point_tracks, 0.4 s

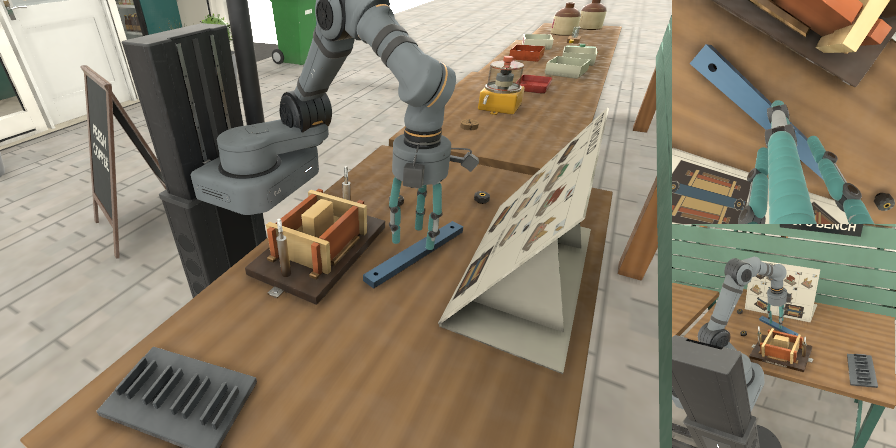R 159 20 843, 4 83 56, -63 -41 66, 61. Base. Camera 546, -4 -83 -56
0: (418.1, 180.2, 0.776)
1: (430.0, 242.0, 0.816)
2: (399.2, 224.7, 0.870)
base: (0.000, 0.000, 0.000)

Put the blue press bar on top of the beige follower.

0: (416.5, 195.4, 0.795)
1: (428.3, 255.2, 0.834)
2: (398.3, 237.7, 0.888)
